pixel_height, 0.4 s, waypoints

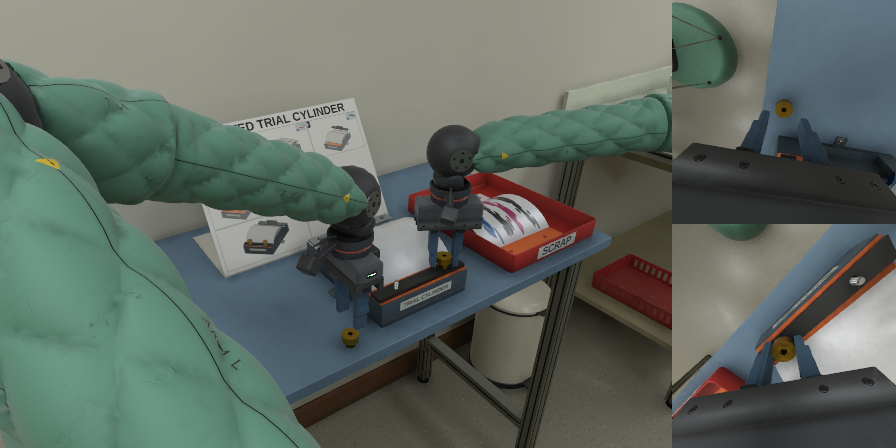R 188 519 787, 0 100 -1, -100 0 -2, 29. L 14 529 650, 0 100 0, -52 0 86, 41. Base. Camera 597, -1 49 87, 100 2 0

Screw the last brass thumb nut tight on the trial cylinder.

R442257079500602499486 L350311068500498500500 B500500500
